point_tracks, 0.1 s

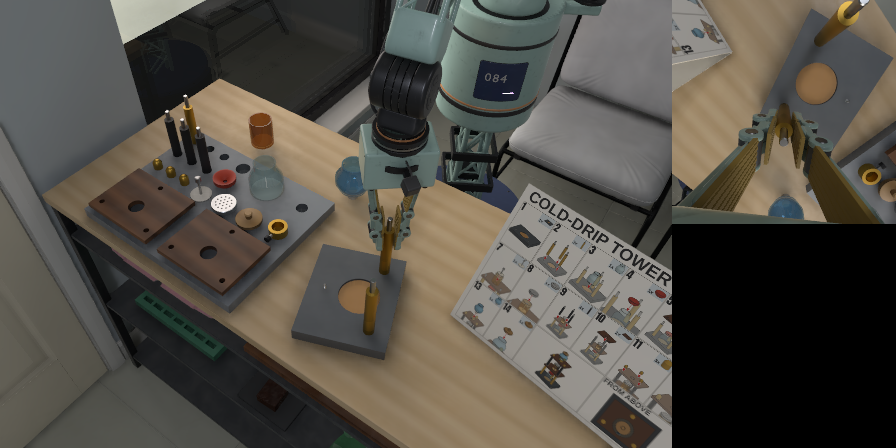R 99 23 1080, -1 67 74, -100 5 -6, 21. Base. Camera 1774, 1 -67 -74
0: (392.4, 190.1, 0.991)
1: (397.8, 234.7, 1.081)
2: (376.6, 235.8, 1.079)
base: (0.000, 0.000, 0.000)

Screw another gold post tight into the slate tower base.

0: (392.8, 189.7, 0.990)
1: (401.9, 234.2, 1.081)
2: (372.7, 235.5, 1.078)
